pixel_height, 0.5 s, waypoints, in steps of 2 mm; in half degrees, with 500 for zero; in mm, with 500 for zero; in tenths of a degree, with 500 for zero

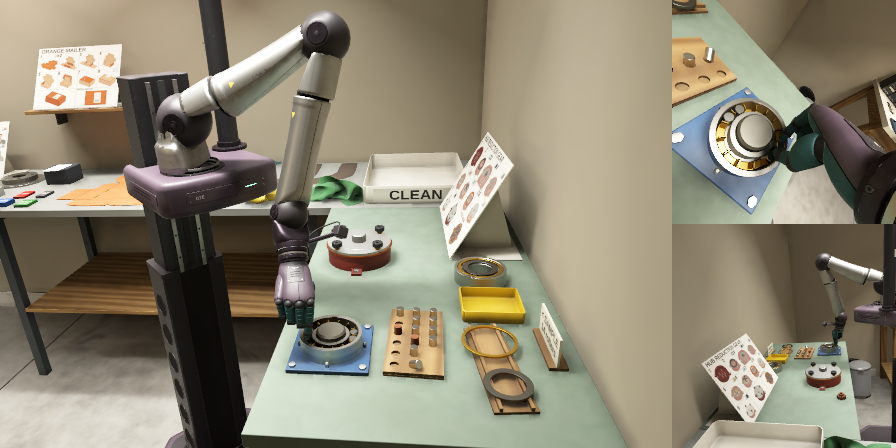R -89 557 848, 0 100 -1, 10 0 -99, 3, tips 16 35 124, 16 61 125, 6 45 63, -10 43 56, -22 42 51. Base. Camera 1461, -2 37 93, 100 6 0

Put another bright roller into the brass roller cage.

R306328452500500500509t500493500i499506500m500500500r500500500l500500500
